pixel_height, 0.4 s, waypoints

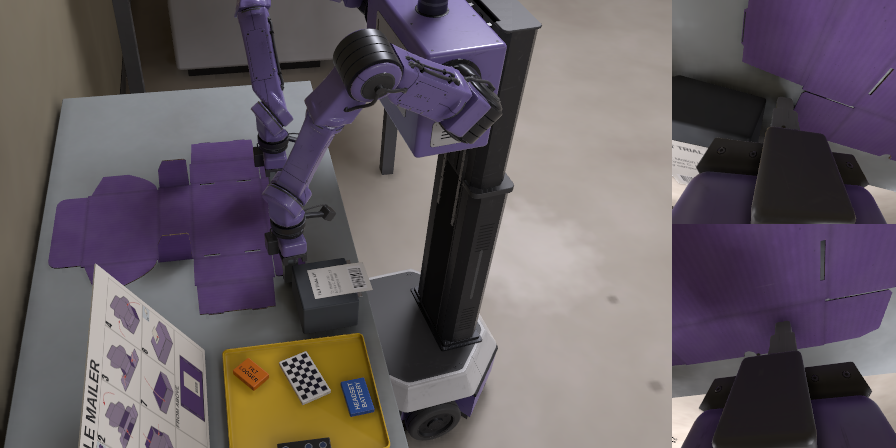R -115 1130 1326, 0 100 0, -17 0 99, 0. L -68 1129 1048, 2 100 -6, -30 6 95, 0. Base. Camera 1147, 2 68 73, 100 -2 0

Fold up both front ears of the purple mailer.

R275188012500499500500 L289273013500500500501 B500500500
